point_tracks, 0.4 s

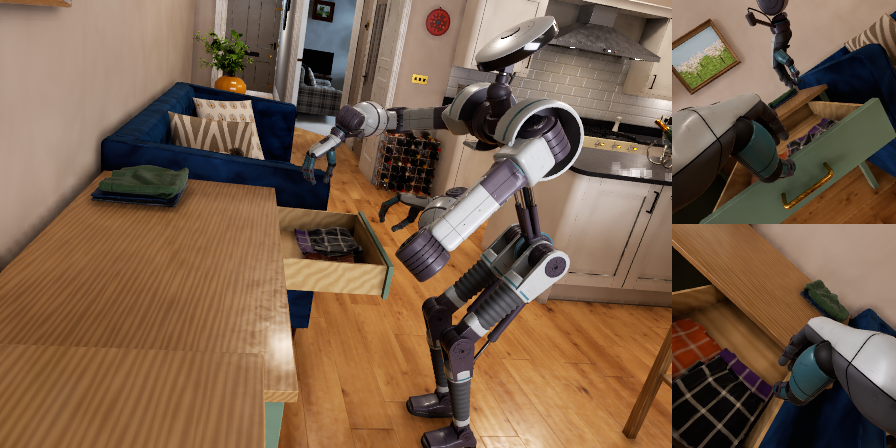R -63 -167 1851, -9 93 35, -91 7 -42, 31, tips 21 32 153, 30 83 154, 6 83 154. L 194 -8 1791, -66 69 30, 75 64 18, 38, tips 21 -29 153, 30 -87 154, 6 -87 155. Base. Camera 1436, 15 -92 -35
0: (320.7, 146.4, 1.808)
1: (324.3, 177.9, 1.861)
2: (311.9, 178.3, 1.840)
3: (0.021, 0.032, 0.153)
4: (0.030, 0.083, 0.154)
5: (0.006, 0.083, 0.154)
10: (412.2, 197.5, 1.755)
11: (394.5, 226.0, 1.797)
12: (382.8, 215.8, 1.786)
13: (0.021, -0.029, 0.153)
14: (0.030, -0.087, 0.154)
15: (0.006, -0.087, 0.155)
base: (0.000, 0.000, 0.000)

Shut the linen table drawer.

0: (320.9, 146.3, 1.808)
1: (324.4, 177.8, 1.861)
2: (312.0, 178.2, 1.840)
3: (0.022, 0.032, 0.153)
4: (0.030, 0.084, 0.154)
10: (423.7, 216.6, 1.784)
11: (399.2, 239.6, 1.818)
12: (390.9, 227.2, 1.801)
